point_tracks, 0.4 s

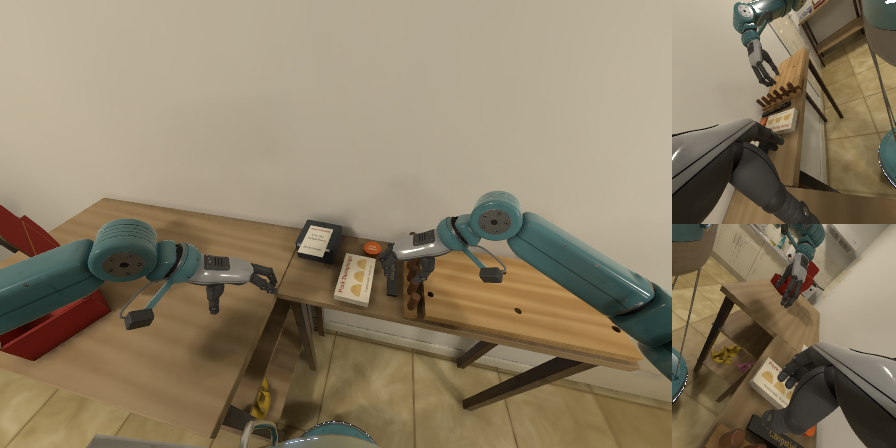R 153 116 507, 0 72 69, -96 -19 20, 44, tips 15 17 125, 21 76 125, 4 77 126. L -192 155 470, 0 72 69, -91 29 -31, 96, tips 15 12 123, 22 -106 124, 4 -107 126. Base. Camera 582, 0 -72 -69
0: (415.7, 238.3, 0.424)
1: (417.3, 277.6, 0.500)
2: (388.2, 270.8, 0.513)
3: (0.015, 0.017, 0.125)
4: (0.021, 0.076, 0.125)
5: (0.004, 0.077, 0.126)
10: (224.2, 262.5, 0.387)
11: (214.0, 308.2, 0.452)
12: (271.1, 286.4, 0.488)
13: (0.015, 0.012, 0.123)
14: (0.022, -0.106, 0.124)
15: (0.004, -0.107, 0.126)
base: (0.000, 0.000, 0.000)

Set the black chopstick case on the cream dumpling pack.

0: (415.6, 238.4, 0.424)
1: (417.1, 277.7, 0.500)
2: (388.0, 270.8, 0.513)
10: (224.0, 262.6, 0.387)
11: (213.8, 308.4, 0.452)
12: (271.0, 286.5, 0.487)
15: (0.005, -0.107, 0.126)
base: (0.082, -0.047, 0.038)
